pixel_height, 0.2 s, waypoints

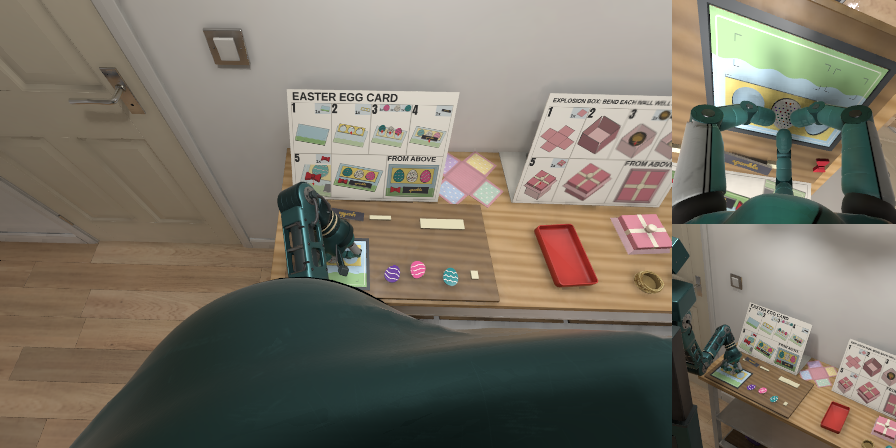R -7 781 326, 0 100 1, -97 -1 26, 19, tips 0 -20 136, 15 9 135, -15 8 135. Base. Camera 811, 0 88 47, 100 0 0

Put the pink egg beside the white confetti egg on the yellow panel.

R341252045511506503526t500489501i512507502m488507502 B500500500
